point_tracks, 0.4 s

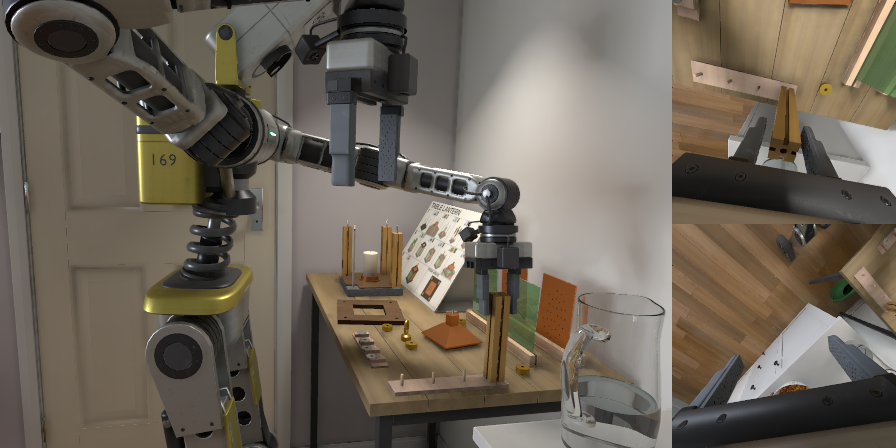R 33 -54 495, -2 99 14, 44 -12 89, 110. L 298 154 875, 0 100 1, 98 0 18, 45. Base. Camera 1199, 2 -99 -14
0: (370.3, 50.7, 0.477)
1: (340.1, 172.5, 0.437)
2: (388.2, 169.5, 0.553)
10: (497.0, 241.4, 0.874)
11: (513.1, 306.0, 0.881)
12: (480.8, 307.3, 0.869)
base: (0.000, 0.000, 0.000)

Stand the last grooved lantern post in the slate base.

0: (370.3, 50.4, 0.477)
1: (340.1, 172.2, 0.437)
2: (388.2, 169.3, 0.552)
10: (496.8, 243.3, 0.875)
11: (513.0, 307.8, 0.882)
12: (480.7, 309.1, 0.870)
